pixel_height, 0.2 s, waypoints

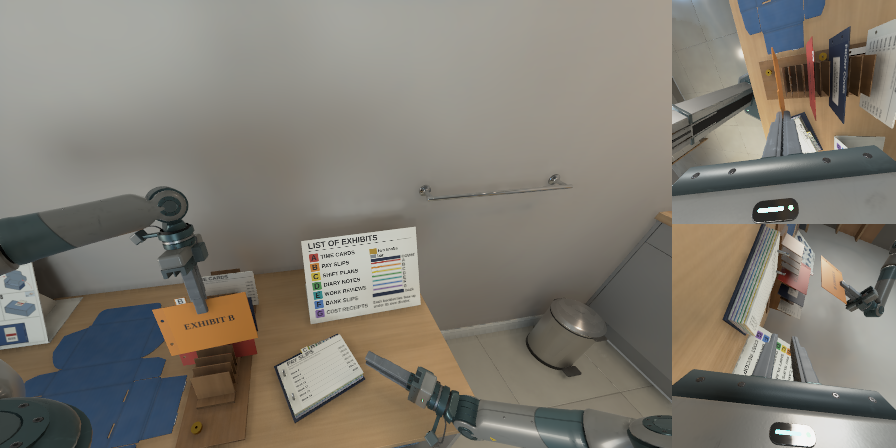R 97 739 376, -85 2 53, -10 -99 -12, 24. L -322 542 403, 13 95 -29, -15 30 94, 1. Base. Camera 852, 0 59 81, 100 0 0

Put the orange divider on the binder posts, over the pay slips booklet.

R356349171524498501500 L217301320483498483499 B500500500
